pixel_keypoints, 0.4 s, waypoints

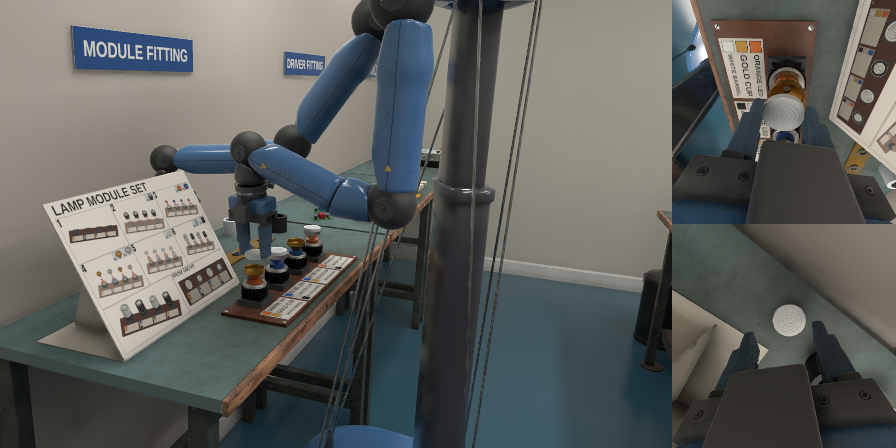R -470 55 1472, -20 97 17, -46 -24 86, 62. L -177 56 1256, 1 94 34, -87 -16 46, 45. Base. Camera 1314, 4 -97 -25

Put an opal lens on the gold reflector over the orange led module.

R322475504318548504313535504 L416459500409533499429540502 B500500500
